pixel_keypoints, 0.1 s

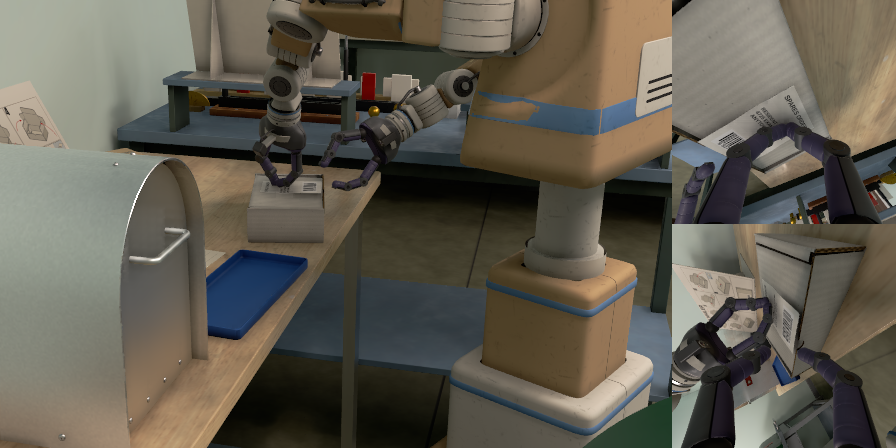R -6 -98 1735, -78 56 -27, 49 82 29, 30, tips 0 -23 146, 0 24 146. L -107 -82 1740, -9 73 68, -88 -38 29, 0, tips 0 8 146, 0 -2 145. Base. Camera 580, 2 -94 -33

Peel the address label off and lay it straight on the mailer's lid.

R544371500490407501501436500t500499500i500500500 L444365501437437501446443500t500483491i500521488
